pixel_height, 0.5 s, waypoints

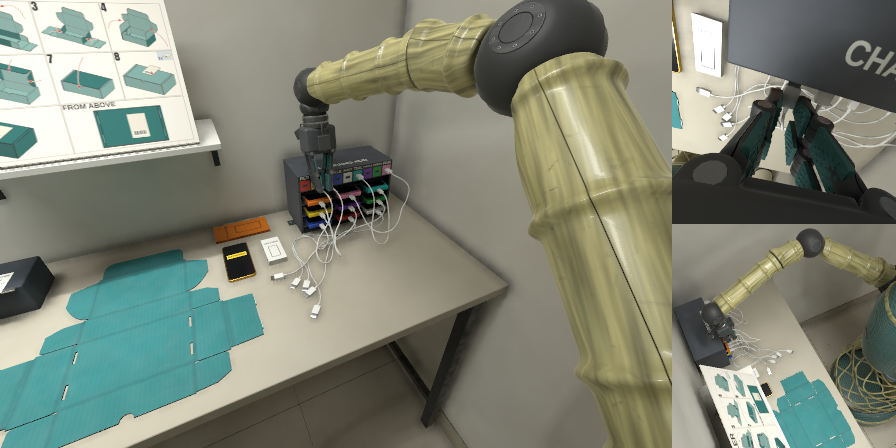R -37 353 713, 8 98 -16, 91 0 41, 15. Base. Camera 532, 0 56 83, 100 0 0

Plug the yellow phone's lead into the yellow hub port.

R321182179501500501485 B500500500
